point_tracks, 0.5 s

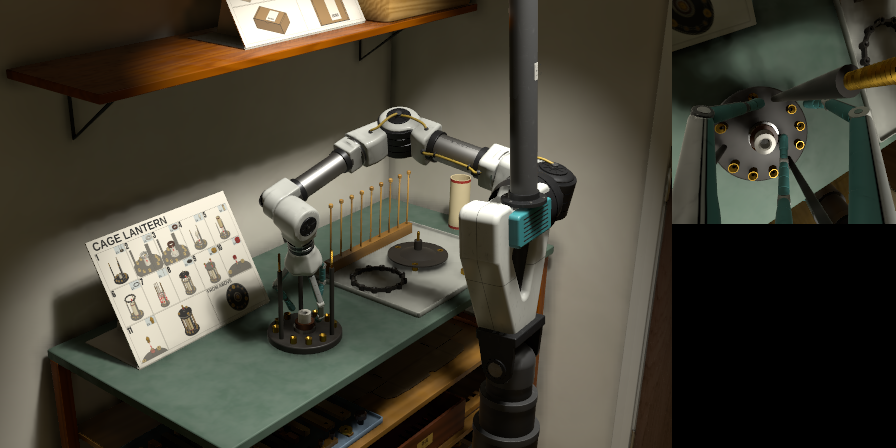R -62 196 2266, 7 71 70, 100 -4 -7, 67, tips 0 -40 199, 35 20 200, -35 20 200. Base. Camera 1108, 0 -92 -38
0: (303.9, 271.3, 2.183)
1: (290.4, 306.2, 2.269)
2: (327.1, 305.0, 2.264)
3: (0.000, -0.040, 0.199)
4: (0.035, 0.020, 0.200)
5: (-0.035, 0.020, 0.200)
base: (0.000, 0.000, 0.000)

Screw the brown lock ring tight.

0: (302.5, 272.8, 2.183)
1: (285.9, 321.4, 2.222)
2: (321.9, 314.8, 2.246)
